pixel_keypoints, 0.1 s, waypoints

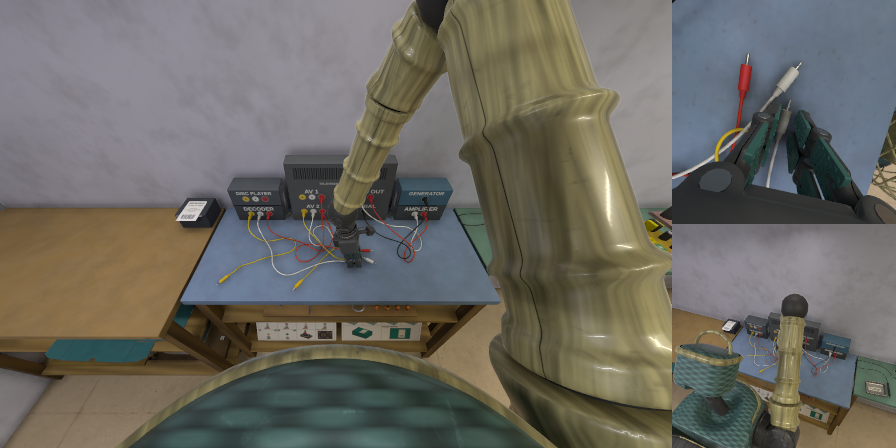R 64 127 789, 20 69 69, -9 72 -69, 20. Base. Head 0 46. Camera 678, 0 -70 -72

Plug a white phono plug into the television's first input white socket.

R511520502513544508513561499 B500500500 E498499
